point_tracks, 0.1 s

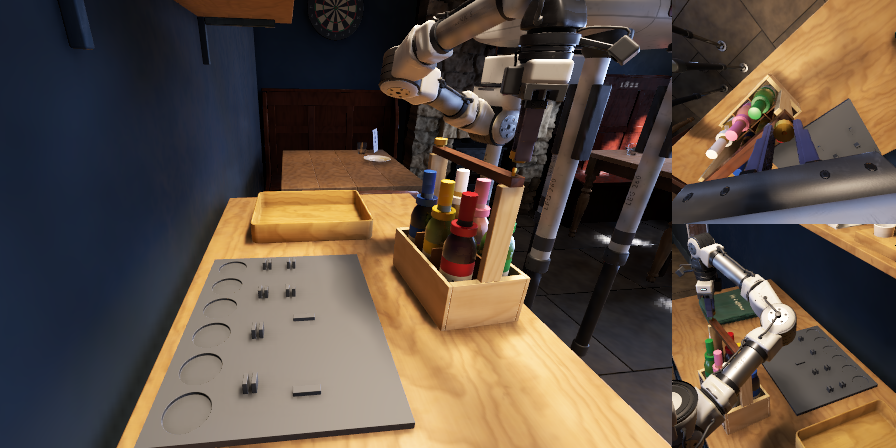R 278 -110 507, -2 91 41, -31 38 -87, 26. Base. Camera 427, 2 -92 -40
0: (542.6, 60.5, 0.458)
1: (518.3, 146.5, 0.527)
2: (523.5, 152.5, 0.486)
base: (0.000, 0.000, 0.000)

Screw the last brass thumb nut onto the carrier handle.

0: (539.8, 65.3, 0.461)
1: (517.4, 152.0, 0.518)
2: (519.5, 154.6, 0.501)
